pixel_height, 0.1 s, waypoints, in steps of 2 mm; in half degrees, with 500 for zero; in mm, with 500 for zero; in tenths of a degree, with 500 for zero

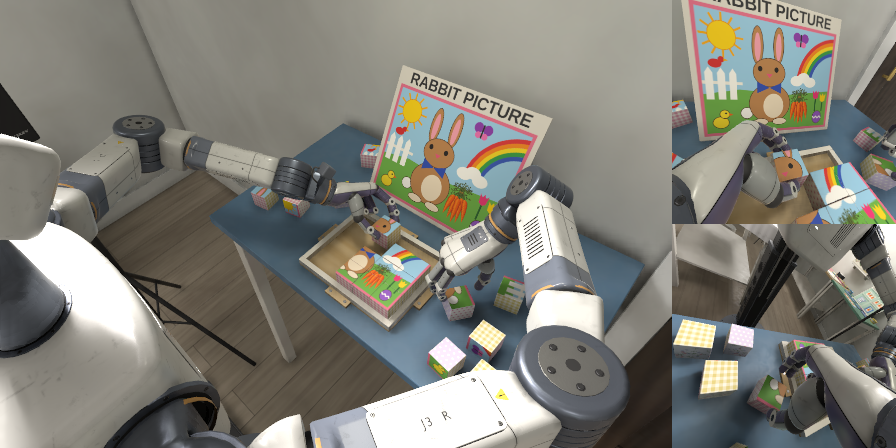R 164 666 434, 0 100 0, -99 0 -17, 54, tips 15 12 124, 23 81 126, 6 82 125, -10 40 66, -22 39 60. L 38 673 606, 52 69 -50, -69 0 -72, 40, tips 15 -18 124, 23 -73 125, 7 -73 125, -10 -43 56, -22 -41 51. Base. Camera 1588, -7 73 68, 100 10 0

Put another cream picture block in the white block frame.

R460289459500500500501t500499500i501500500m500500500r500501500l500500500 L385228454501501500485t501480496i499509498m500510497r500500500l501502502 B500499500
